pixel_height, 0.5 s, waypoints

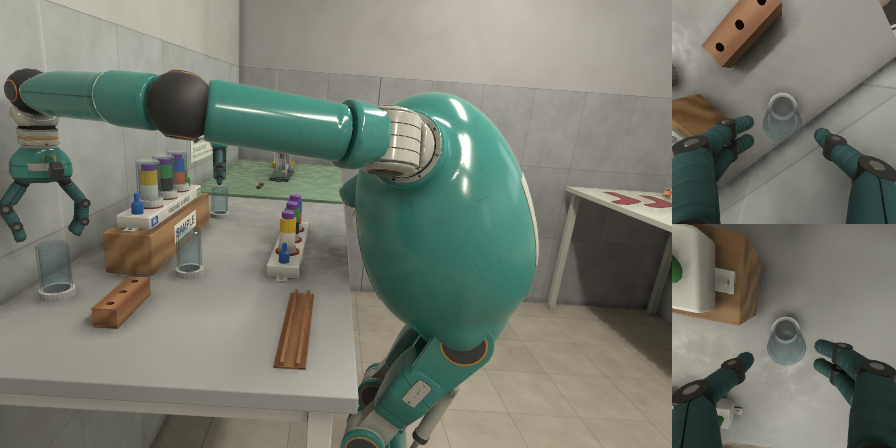R -346 256 1324, 1 100 0, -24 0 97, 66, tips 0 -42 146, 12 41 147, -12 41 147. L -494 256 729, -1 100 0, -69 -1 -72, 66, tips 0 42 146, 12 -41 147, -12 -41 146. Base. Camera 386, 2 28 96, 100 -7 0

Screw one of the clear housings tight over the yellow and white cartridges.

R219176130500500500501t500500500i500501500m500500500 L051248092500501500484t500491500i500509500m500509500 B500500500
